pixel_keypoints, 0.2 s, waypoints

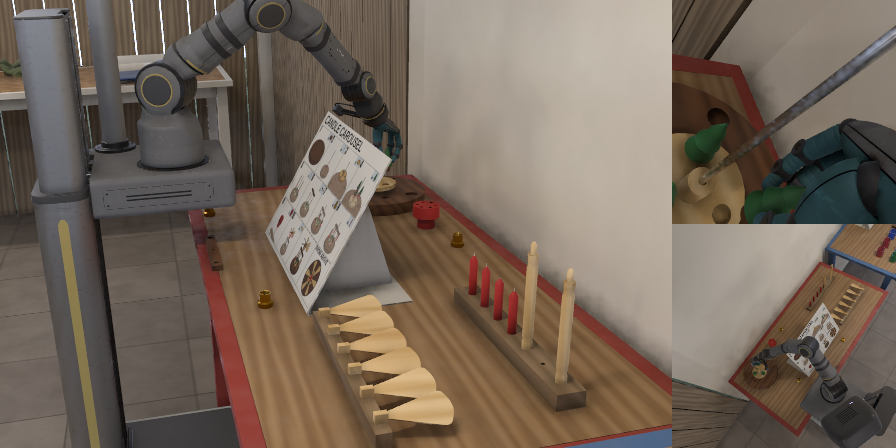R 122 -158 1862, 2 94 33, 72 -25 65, 13, tips 12 26 104, 21 52 105, 5 53 105. Base. Camera 594, -2 -94 -34

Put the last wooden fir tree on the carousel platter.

R549342508546416510551413506t501509497i499495499m500496498 B500500500
